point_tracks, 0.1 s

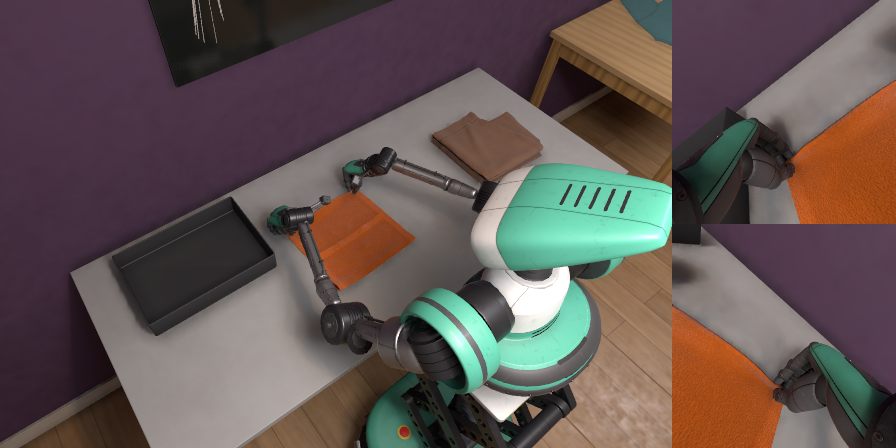R 53 -117 1660, -4 62 78, -69 -58 43, 3, tips 15 36 125, 21 53 126, 4 54 126, -13 58 121, -28 59 109. L -145 20 1561, 3 58 82, 61 64 -47, 3, tips 15 -37 125, 21 -56 126, 4 -54 126, -12 -58 121, -28 -58 109. Base. Camera 1279, 0 -60 -80
0: (353.4, 161.6, 1.566)
1: (353.5, 189.4, 1.656)
2: (348.7, 185.6, 1.665)
3: (0.015, 0.036, 0.125)
4: (0.021, 0.053, 0.126)
5: (0.004, 0.054, 0.126)
6: (-0.013, 0.058, 0.121)
7: (-0.028, 0.059, 0.109)
10: (284.0, 205.9, 1.463)
11: (290.4, 231.7, 1.555)
12: (286.2, 226.9, 1.566)
13: (0.015, -0.037, 0.125)
14: (0.021, -0.056, 0.126)
15: (0.004, -0.054, 0.126)
16: (-0.012, -0.058, 0.121)
17: (-0.028, -0.058, 0.109)
base: (0.000, 0.000, 0.000)

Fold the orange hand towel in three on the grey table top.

0: (353.7, 162.3, 1.567)
1: (353.5, 189.8, 1.657)
2: (349.2, 186.5, 1.666)
3: (0.015, 0.043, 0.124)
4: (0.021, 0.048, 0.125)
5: (0.004, 0.049, 0.125)
6: (-0.013, 0.053, 0.121)
7: (-0.028, 0.055, 0.109)
10: (284.1, 207.0, 1.464)
11: (290.2, 232.4, 1.557)
12: (286.6, 228.3, 1.566)
13: (0.015, -0.042, 0.125)
14: (0.021, -0.050, 0.125)
15: (0.004, -0.047, 0.125)
16: (-0.012, -0.054, 0.121)
17: (-0.028, -0.053, 0.109)
